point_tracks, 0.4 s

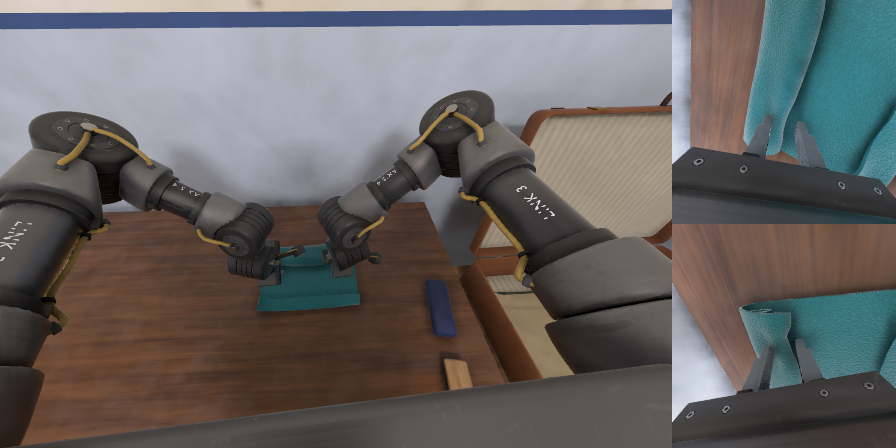R -2 103 669, -13 24 96, 10 97 -23, 32. L -166 119 655, 1 22 97, 11 97 -22, 32. Base. Head -6 49. Camera 725, 0 -66 -75
0: (340.3, 253.0, 0.553)
1: (333.4, 248.6, 0.675)
2: (335.1, 266.3, 0.663)
10: (265.2, 261.3, 0.539)
11: (278.6, 272.7, 0.650)
12: (277.8, 254.8, 0.661)
base: (0.000, 0.000, 0.000)
head: (-0.099, 0.851)

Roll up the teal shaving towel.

0: (339.0, 249.8, 0.549)
1: (333.3, 251.0, 0.670)
2: (335.5, 269.9, 0.650)
10: (265.3, 258.1, 0.534)
11: (278.0, 276.4, 0.636)
12: (277.5, 257.1, 0.656)
